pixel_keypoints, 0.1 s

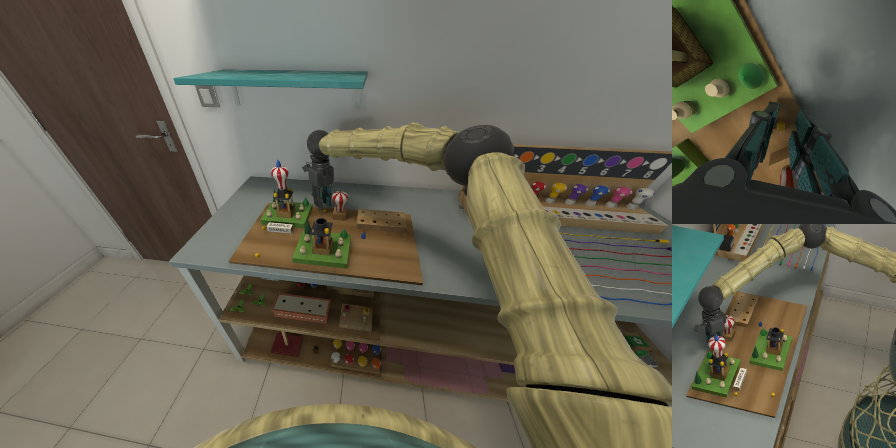R -54 -89 913, 0 78 62, 80 -37 47, 25. Camera 555, 0 -78 -62

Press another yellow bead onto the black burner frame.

R484425501481469502490464501
